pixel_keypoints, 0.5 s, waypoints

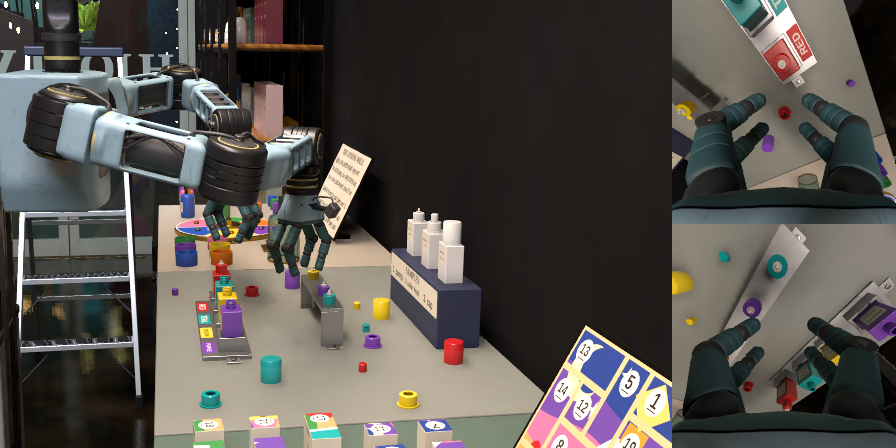R -67 75 1677, -3 98 19, -67 12 -73, 48, tips 19 -32 131, 19 32 131, -19 32 131, -19 -32 131. L -211 19 1851, -1 98 19, -90 -10 42, 36, tips 19 26 131, 19 -26 131, -19 -26 131, -19 26 131. Base. Camera 523, 2 -98 -19

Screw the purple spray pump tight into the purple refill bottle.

R479468517489557519467568514t500499500i500500500m500500500r500500500 L396426500384511500409515499t500500500i500499500m500500500r500501500 B500500500
